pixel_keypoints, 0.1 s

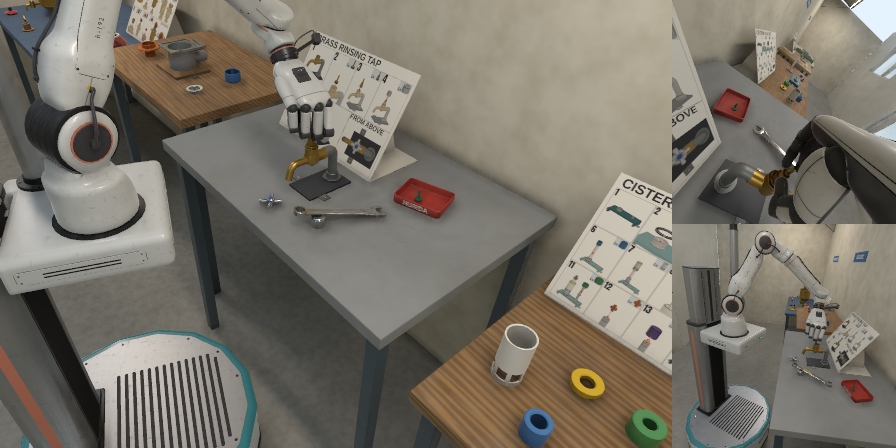R -57 -201 1197, -2 81 59, 58 49 -65, 8, tips 24 44 155, 25 84 157, 9 62 105, -14 57 94, -30 56 84. Base. Camera 1570, 4 -78 -62

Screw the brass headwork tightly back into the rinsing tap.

R474305499473374495480376504t500500500i501494499m499500500r500500500l500500499 B500500500
